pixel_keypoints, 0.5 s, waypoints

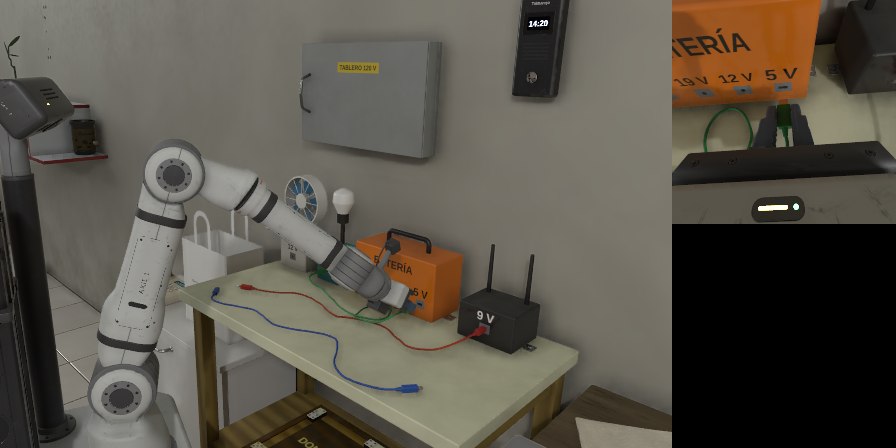R 154 180 1232, 56 42 71, 71 20 -68, 16. Camera 551, 2 -96 -27

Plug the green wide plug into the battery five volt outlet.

R546590510569616505577620513
